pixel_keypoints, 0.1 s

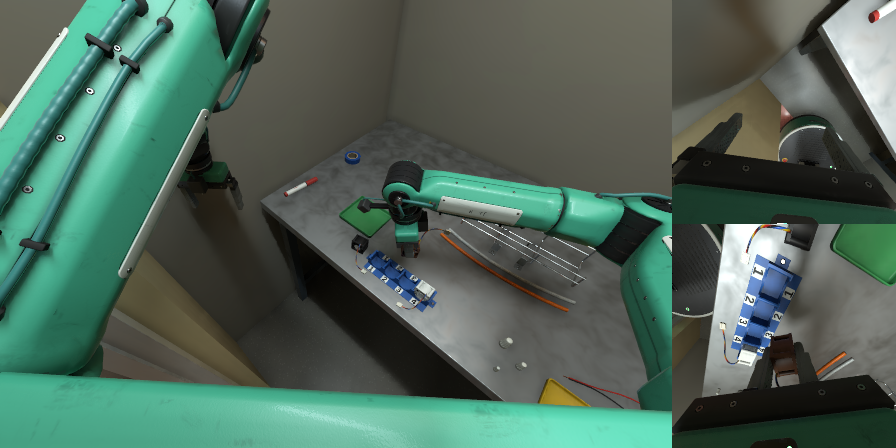R 183 58 664, 25 65 72, 15 -76 63, 28. L -312 -54 696, 0 64 77, 100 4 -3, 110. Camera 644, 0 -64 -77

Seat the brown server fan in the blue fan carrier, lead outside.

R569487496572542505573533479 L363413500405469500357467500
